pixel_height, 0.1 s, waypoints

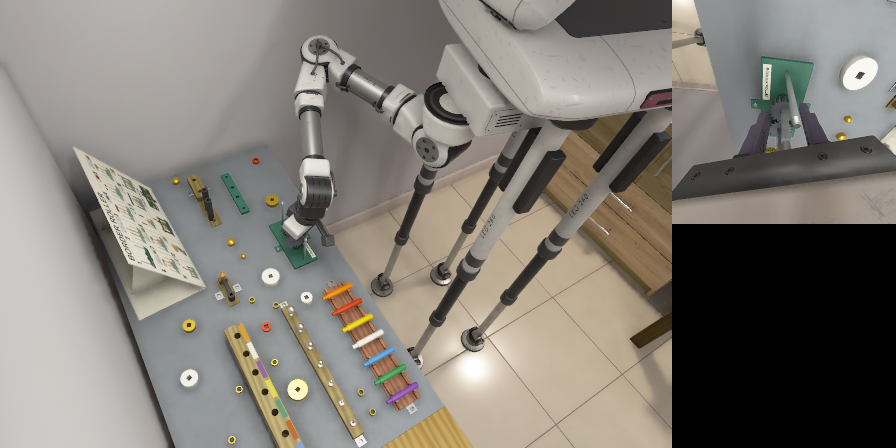R -4 1002 681, -16 98 13, -63 0 -78, 42. Base. Camera 1056, 8 81 59, 100 -10 0

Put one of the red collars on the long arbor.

R296224111499501500497 B500500500
